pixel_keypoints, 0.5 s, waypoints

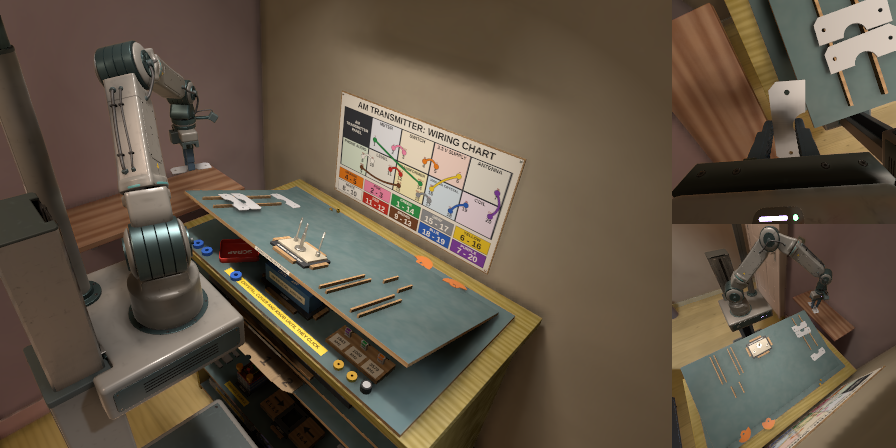R -457 -187 1392, -5 85 52, 49 47 -73, 29. Base. Camera 1700, 7 -83 -56

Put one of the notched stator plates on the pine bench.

R336369509338418506344425516 B500500500
